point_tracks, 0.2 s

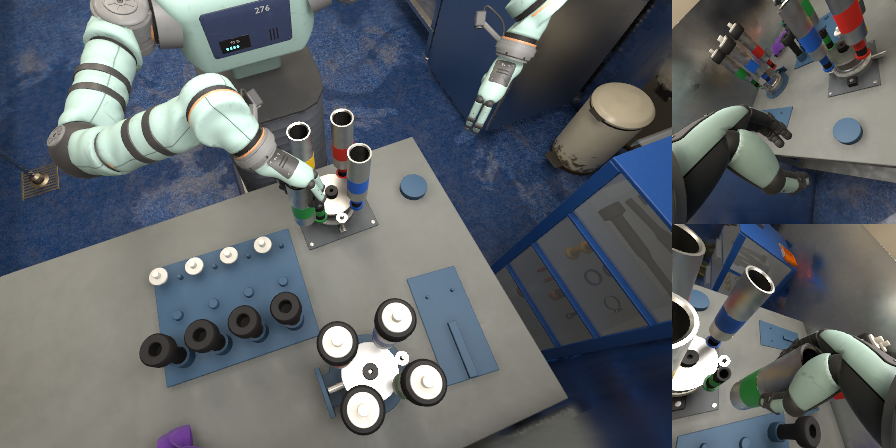R -59 -50 628, 2 42 91, 92 35 -18, 34, tips 13 15 104, 20 61 105, 5 62 105. L 277 -211 727, 2 42 91, 42 -82 38, 43, tips 13 -11 104, 20 -67 105, 5 -67 105. Base. Camera 1578, -2 -42 -91
0: (291.3, 151.5, 0.520)
1: (286.1, 188.5, 0.633)
2: (314.7, 199.0, 0.624)
3: (0.013, 0.015, 0.104)
4: (0.020, 0.061, 0.105)
5: (0.005, 0.062, 0.105)
10: (499.4, 66.0, 0.618)
11: (480.4, 104.0, 0.739)
12: (471.4, 127.1, 0.715)
13: (0.013, -0.011, 0.104)
14: (0.020, -0.067, 0.105)
15: (0.005, -0.067, 0.105)
base: (0.000, 0.000, 0.000)

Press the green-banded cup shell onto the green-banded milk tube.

0: (304.2, 134.5, 0.527)
1: (300.6, 175.3, 0.640)
2: (321.0, 183.0, 0.632)
3: (0.014, 0.041, 0.096)
4: (0.018, 0.047, 0.101)
5: (0.005, 0.048, 0.100)
10: (499.3, 66.0, 0.618)
11: (480.4, 104.0, 0.739)
12: (471.4, 127.2, 0.715)
